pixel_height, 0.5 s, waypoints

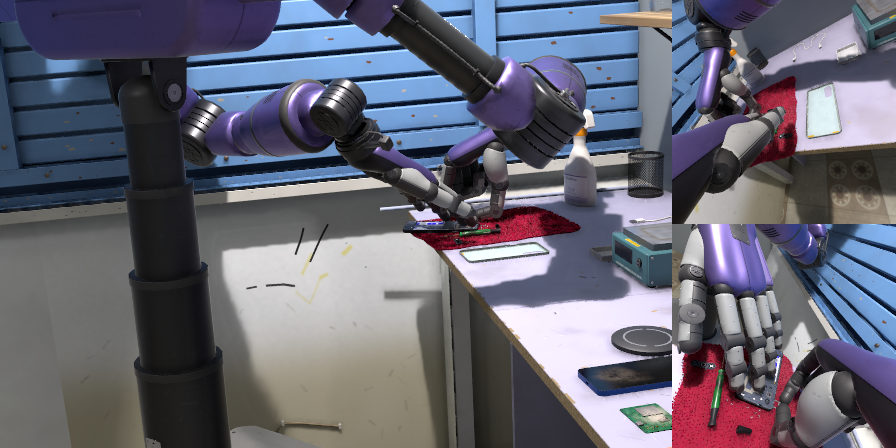R 270 517 1960, -5 100 -5, -91 -2 41, 0, tips 29 72 195, 31 99 198, 12 78 112, -17 74 101, -38 72 92. L 106 522 1770, -5 100 -4, -77 -6 -64, 52, tips 97 -182 130, 47 -251 169, 8 -268 177, -31 -254 171, -70 -215 149. Camera 526, -2 25 97, 100 7 0

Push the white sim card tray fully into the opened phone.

R473220008500493500500t501503499i500497499m500500500r500500499l501500500 L406251002497499503498t500499500m498505507r500501500l499500500
